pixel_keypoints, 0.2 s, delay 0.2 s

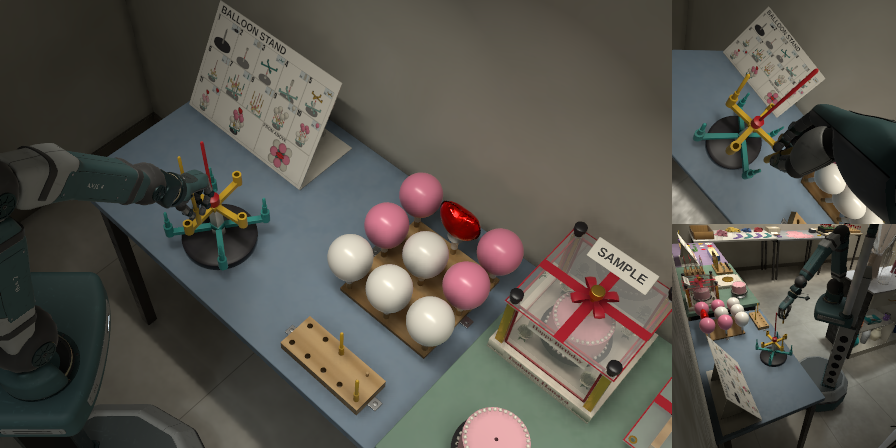R -289 -29 1660, 1 60 80, 55 -67 50, 3, tips 15 36 124, 21 55 125, 4 54 125. Base. Camera 1597, 1 -58 -82

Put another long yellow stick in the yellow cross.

R335412524343471524348463522t499508497i499496499m500495498 B500500500
